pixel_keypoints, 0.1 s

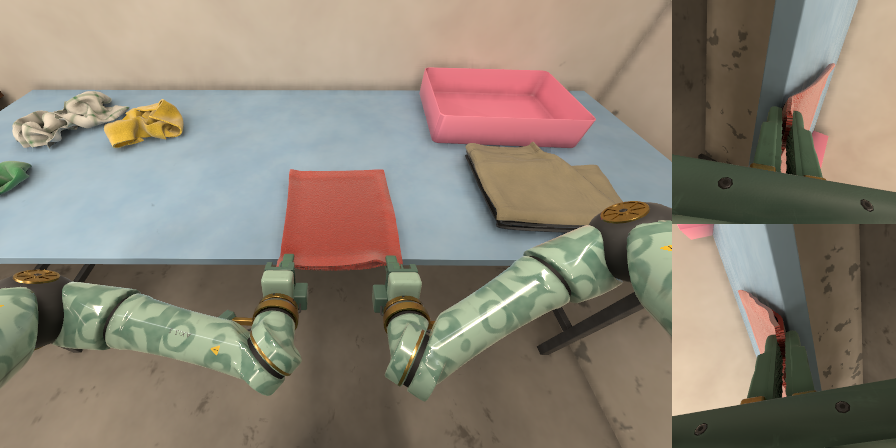R 108 79 549, 1 -48 88, 0 88 48, 5. L -94 77 558, -1 -48 88, 2 -88 -48, 6. Base. Head 0 50. Camera 486, 0 -64 -77

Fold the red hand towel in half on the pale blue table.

R566623496554551501553562496 L442618496452548503453561497 B500500500
